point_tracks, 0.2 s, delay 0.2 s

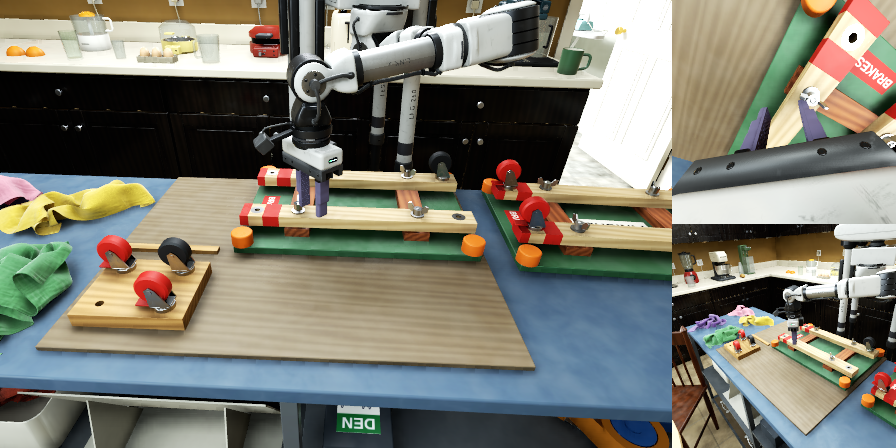R -43 -36 736, -1 84 54, -66 -41 63, 40. Base. Camera 1263, 2 -84 -54
0: (310.3, 141.4, 0.672)
1: (322.1, 209.7, 0.717)
2: (301.9, 197.3, 0.755)
base: (0.000, 0.000, 0.000)

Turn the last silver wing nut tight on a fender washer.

0: (295.1, 141.0, 0.672)
1: (309.7, 208.6, 0.720)
2: (286.6, 198.1, 0.752)
